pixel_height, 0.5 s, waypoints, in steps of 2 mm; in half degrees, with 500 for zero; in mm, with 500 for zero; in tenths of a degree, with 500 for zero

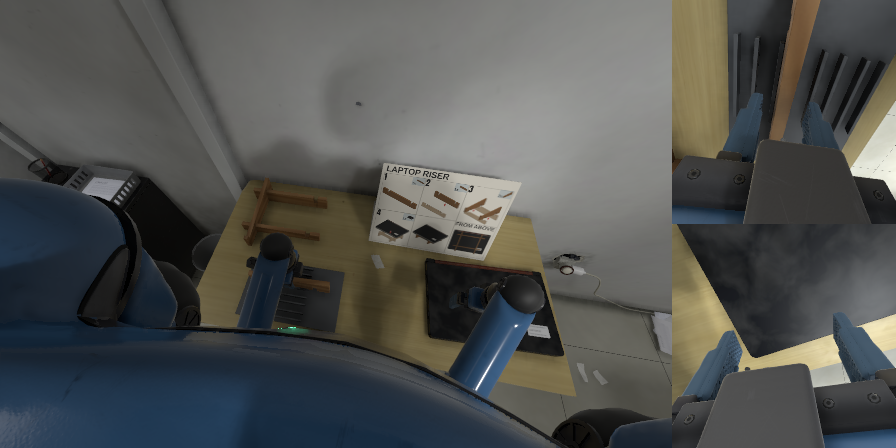R 381 722 153, 6 99 9, 96 -4 -29, 94. L -141 767 256, 0 100 1, -18 1 -98, 42. Base. Camera 1603, 0 86 51, 100 0 0

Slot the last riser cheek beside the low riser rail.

R471307441 L291279405500500500500 B500500500
